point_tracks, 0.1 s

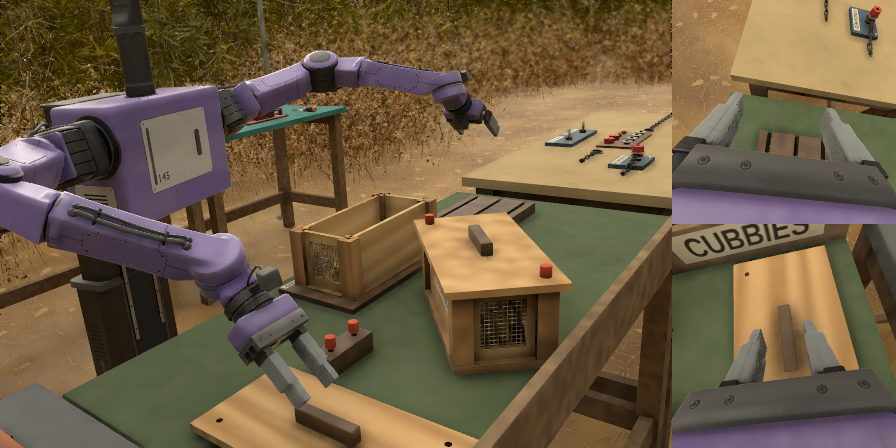R -30 212 800, 63 73 -25, -62 29 -72, 46. L 389 -259 1672, 55 38 75, 77 14 -63, 92. Base. Camera 528, -8 -95 -31
0: (257.0, 314.1, 0.830)
1: (328.0, 372.8, 0.824)
2: (295.0, 397.4, 0.776)
10: (460.0, 105.4, 1.582)
11: (496.2, 129.1, 1.636)
12: (459.0, 127.6, 1.707)
base: (0.000, 0.000, 0.000)

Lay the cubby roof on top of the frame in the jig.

0: (258.7, 318.6, 0.830)
1: (329.7, 377.4, 0.824)
2: (296.8, 402.2, 0.776)
10: (460.0, 105.5, 1.582)
11: (496.3, 129.2, 1.636)
12: (459.1, 127.6, 1.707)
